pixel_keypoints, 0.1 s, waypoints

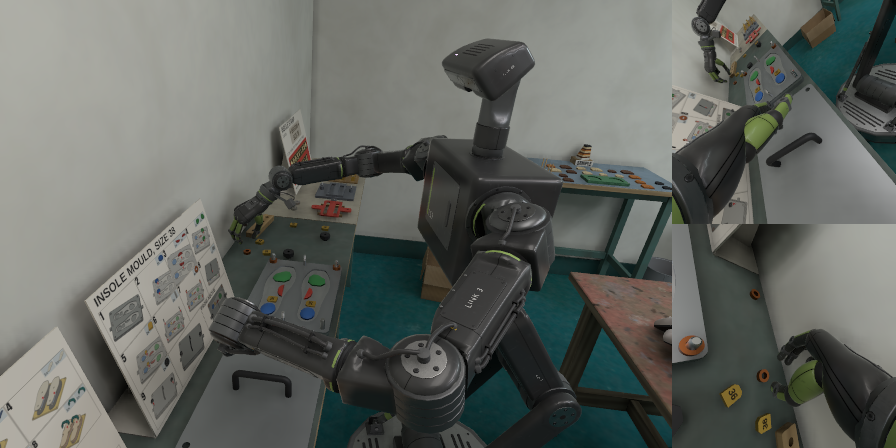R -286 42 1340, -20 79 57, -80 20 -56, 35, tips 15 22 124, 24 72 125, 7 72 125, -10 41 66, -22 39 60. L -135 282 815, -6 90 44, -12 43 -89, 0, tips 65 -95 79, 23 -80 105, 5 -84 111, -13 -78 106, -31 -68 91. Base. Camera 699, 5 -90 -44

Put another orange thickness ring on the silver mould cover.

R410474513418524493404524513t500500500i500500500m500500500r500500500l500500500 L429641502429720501432708501t501499500i500501500m500499499r500500500l500500500 B500499500
